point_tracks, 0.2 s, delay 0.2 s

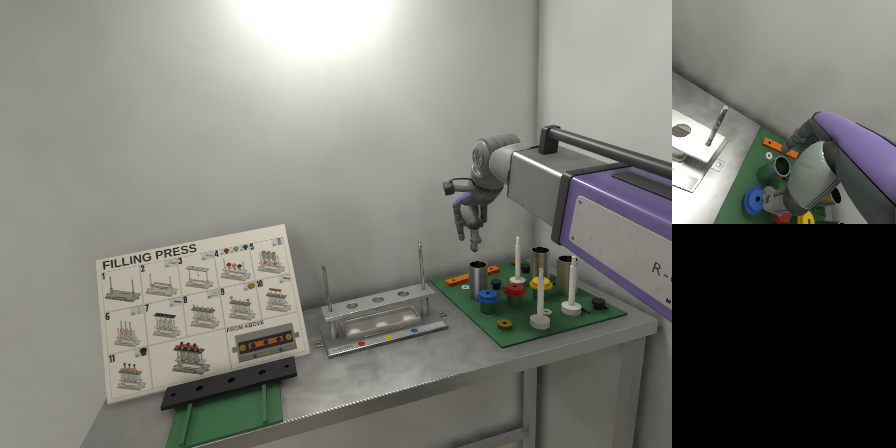R 293 35 826, 13 95 30, -7 -29 96, 31, tips 15 11 122, 15 77 123, 6 37 87, -9 31 78, -18 32 70. Base. Camera 1366, -14 -95 -29
0: (464.4, 186.1, 0.791)
1: (470.7, 242.3, 0.802)
2: (461.5, 234.8, 0.850)
3: (0.015, 0.011, 0.122)
4: (0.015, 0.077, 0.123)
5: (0.006, 0.037, 0.087)
6: (-0.009, 0.031, 0.078)
7: (-0.018, 0.032, 0.070)
base: (0.000, 0.000, 0.000)

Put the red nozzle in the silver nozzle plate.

0: (504.7, 198.7, 0.806)
1: (509.3, 253.1, 0.820)
2: (500.7, 246.1, 0.862)
3: (0.015, 0.017, 0.122)
4: (0.015, 0.078, 0.123)
6: (-0.009, 0.032, 0.077)
7: (-0.018, 0.033, 0.071)
